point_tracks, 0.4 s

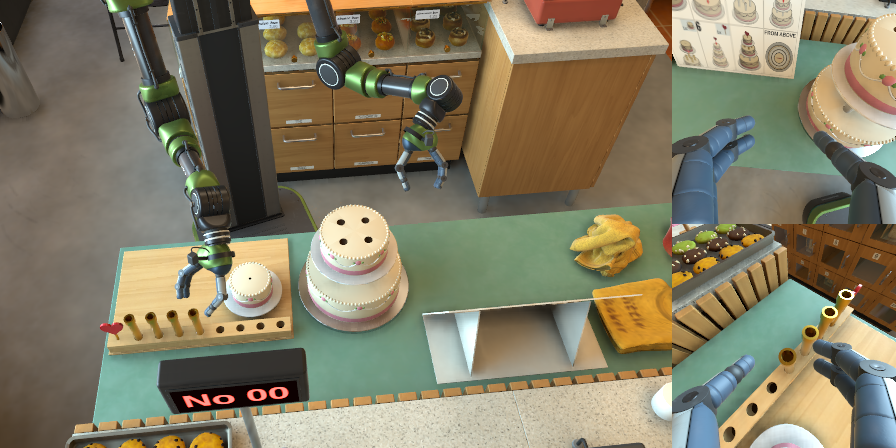R -326 180 1416, -42 89 19, -80 -46 38, 64, tips 0 -41 146, 12 39 147, -12 40 147. L 224 -104 1568, 8 98 16, -99 9 -6, 64, tips 0 41 146, 12 -40 147, -12 -40 147. Base. Camera 2169, -1 -63 -78
0: (215.1, 254.9, 1.393)
1: (208.5, 309.2, 1.400)
2: (183.0, 291.1, 1.432)
3: (0.000, -0.041, 0.146)
4: (0.012, 0.039, 0.147)
5: (-0.012, 0.040, 0.147)
10: (418.8, 136.1, 1.548)
11: (405.6, 184.2, 1.565)
12: (437.5, 181.4, 1.570)
13: (0.000, 0.041, 0.146)
14: (0.012, -0.040, 0.147)
15: (-0.012, -0.040, 0.147)
base: (0.000, 0.000, 0.000)

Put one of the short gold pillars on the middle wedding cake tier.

0: (213.7, 257.2, 1.396)
1: (206.7, 311.4, 1.402)
2: (181.4, 292.9, 1.435)
4: (0.012, 0.040, 0.147)
5: (-0.012, 0.039, 0.147)
10: (418.6, 136.1, 1.548)
11: (405.4, 184.2, 1.564)
12: (437.3, 181.4, 1.570)
14: (0.012, -0.039, 0.147)
15: (-0.012, -0.039, 0.147)
